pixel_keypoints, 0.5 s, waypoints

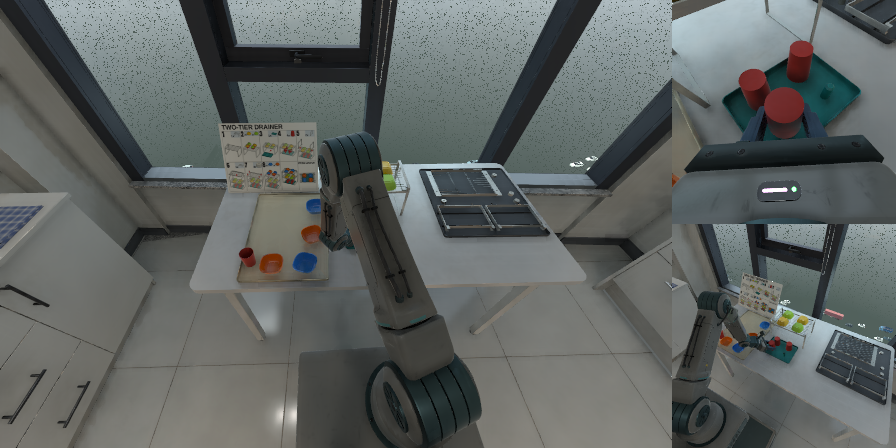R 98 26 961, 47 -6 88, 83 37 -42, 48. Base. Camera 791, 0 -66 -75

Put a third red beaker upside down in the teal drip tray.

R511521527518512521530521527 B500500500
